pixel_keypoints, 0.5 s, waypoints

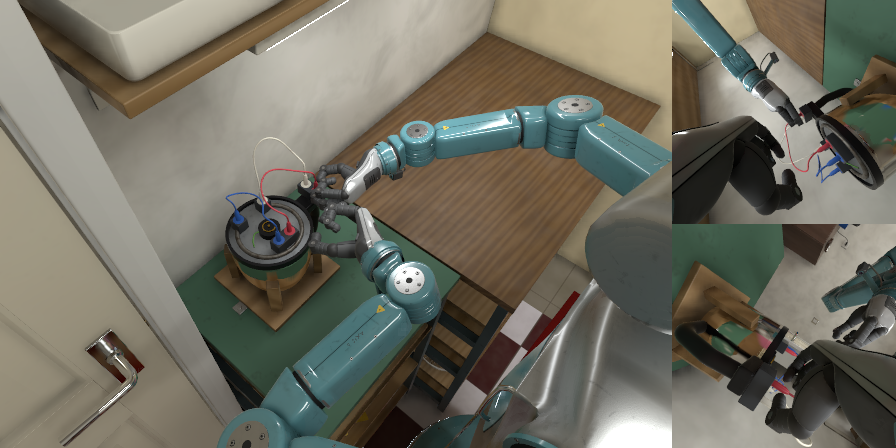R -48 -77 936, -96 -6 29, -23 76 -60, 11, tips 17 29 106, 18 65 108, 6 44 74. L -38 4 798, -92 -10 37, -31 76 -57, 11, tips 17 -29 106, 17 -66 108, 6 -43 74. Base. Camera 911, 0 -59 -80

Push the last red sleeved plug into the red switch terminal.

R559437482500422488494448478t499490500i499510500m500500500 L555522493480525487490494498t499510500i499491500m500500499 B500500500
